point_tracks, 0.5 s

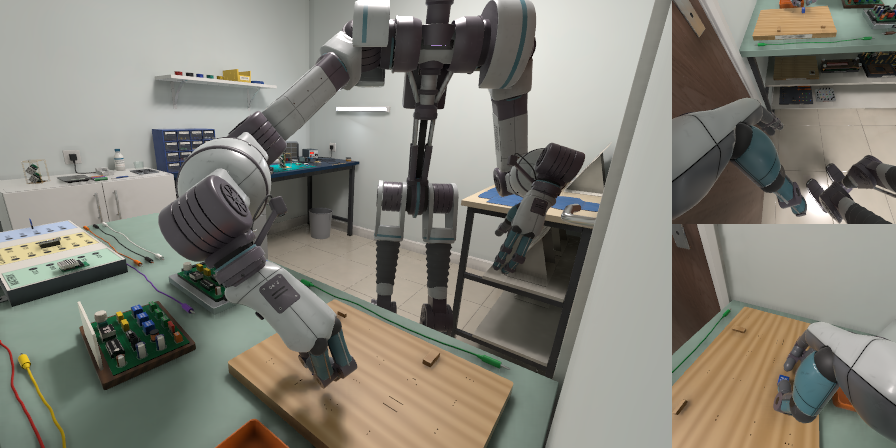R -24 196 476, 17 81 56, 70 30 -64, 8, tips 24 38 134, 26 78 136, 9 55 92. L 441 63 901, -24 70 67, 34 -59 74, 119, tips 21 14 152, 30 -130 154, 6 -130 154. Base. Camera 376, 2 -95 -31
0: (298.3, 304.7, 0.408)
1: (311.6, 356.3, 0.485)
2: (324.9, 367.5, 0.467)
3: (0.024, 0.038, 0.134)
4: (0.026, 0.078, 0.136)
5: (0.009, 0.055, 0.092)
10: (527.9, 214.4, 0.820)
11: (499.2, 230.8, 0.952)
12: (500.5, 264.1, 0.849)
13: (0.021, 0.014, 0.152)
14: (0.030, -0.130, 0.154)
15: (0.006, -0.130, 0.154)
base: (0.000, 0.000, 0.000)

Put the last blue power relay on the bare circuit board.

0: (300.3, 309.3, 0.413)
1: (315.1, 361.2, 0.487)
2: (324.7, 369.4, 0.473)
3: (0.024, 0.043, 0.134)
4: (0.027, 0.073, 0.136)
5: (0.009, 0.055, 0.093)
10: (527.8, 214.4, 0.820)
11: (499.1, 230.9, 0.952)
12: (500.4, 264.1, 0.850)
13: (0.021, 0.013, 0.152)
